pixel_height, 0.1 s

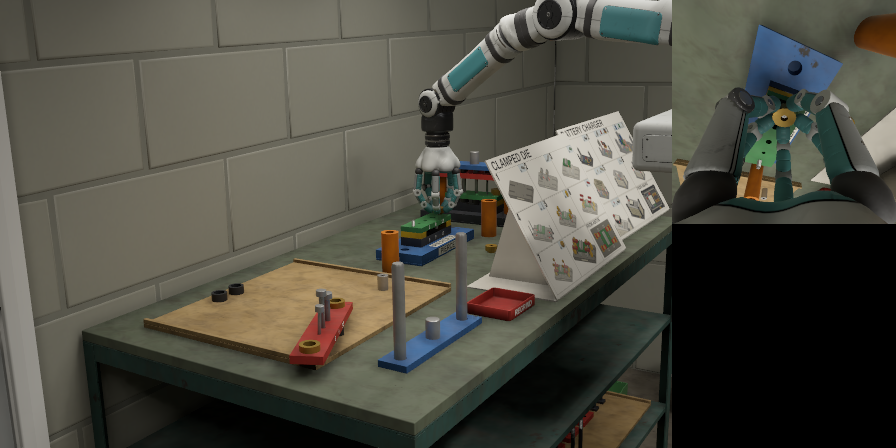R 230 453 2016, 0 100 -1, 40 -1 -92, 25, tips 0 -20 146, 19 -7 146, 12 16 146, -13 16 146, -19 -6 146. Base. Camera 544, -1 23 97, 100 4 0

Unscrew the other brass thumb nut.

R437205093500514500499t500500499i499501499m499500499r500500499l501500499 B500500500
